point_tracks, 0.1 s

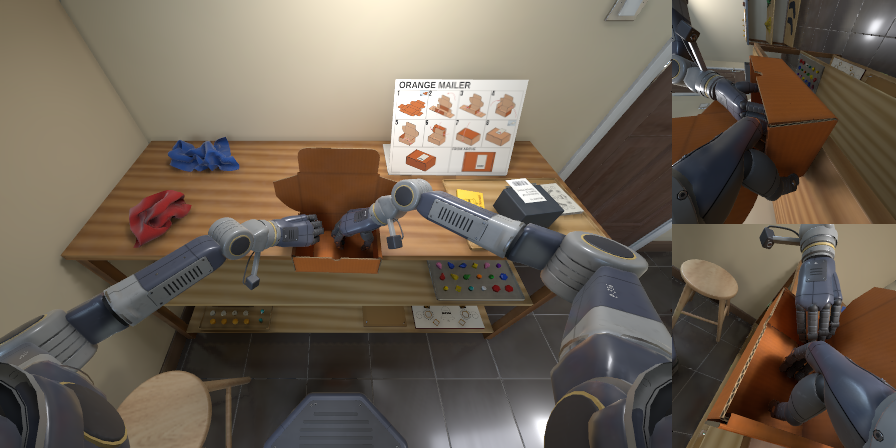R 46 61 721, 0 60 80, -99 -12 9, 44, tips 15 17 124, 21 77 125, 4 76 125, -12 77 122, -28 80 109. L -90 26 723, 2 -9 100, -100 -2 2, 39, tips 15 -20 124, 21 -74 125, 4 -74 125, -12 -74 122, -27 -76 109. Base. Head 0 50. Camera 1411, 0 -64 -77
0: (354.4, 218.1, 0.625)
1: (363.4, 246.6, 0.718)
2: (340.1, 243.5, 0.724)
3: (0.015, 0.017, 0.124)
4: (0.021, 0.077, 0.125)
5: (0.004, 0.076, 0.125)
6: (-0.012, 0.077, 0.122)
7: (-0.028, 0.080, 0.109)
10: (295.0, 239.1, 0.604)
11: (291.9, 232.2, 0.724)
12: (313.1, 232.6, 0.722)
13: (0.015, -0.020, 0.124)
14: (0.021, -0.074, 0.125)
15: (0.004, -0.074, 0.125)
16: (-0.012, -0.074, 0.122)
17: (-0.027, -0.076, 0.109)
base: (0.000, 0.000, 0.000)
head: (-0.001, 0.879)

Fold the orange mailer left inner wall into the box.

0: (355.2, 224.0, 0.639)
1: (363.3, 251.4, 0.732)
2: (340.9, 248.4, 0.737)
3: (0.019, 0.019, 0.125)
4: (0.021, 0.078, 0.126)
7: (-0.027, 0.079, 0.109)
10: (295.2, 239.5, 0.607)
11: (292.0, 231.9, 0.727)
12: (312.8, 232.4, 0.726)
13: (0.015, -0.020, 0.125)
14: (0.021, -0.072, 0.125)
